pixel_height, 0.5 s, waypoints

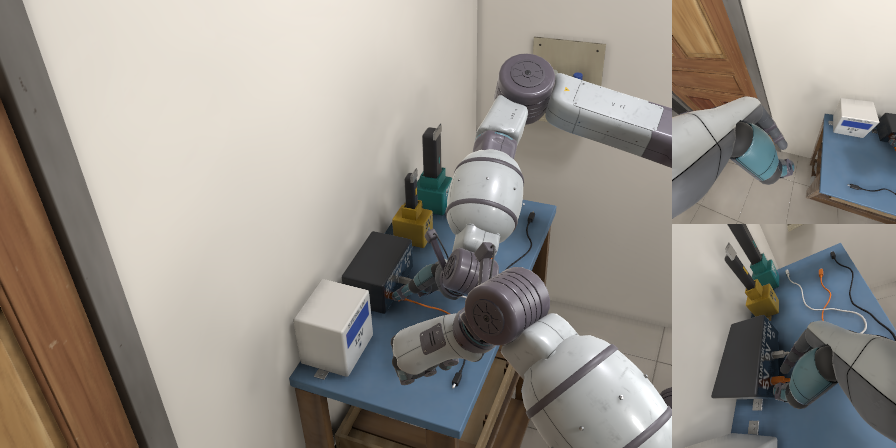R 36 1179 1277, -77 61 20, 51 40 76, 9, tips 22 37 153, 23 79 155, 9 54 89. L 56 939 847, 11 91 41, 98 -16 10, 10, tips 22 -37 153, 23 -79 155, 8 -55 93. Base. Camera 1233, -6 61 79, 100 10 0

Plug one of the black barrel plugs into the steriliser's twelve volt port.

R431289092506476502501t500500500i500499500m499500504 L430364294t500500500i500500500m500500500 B500500500
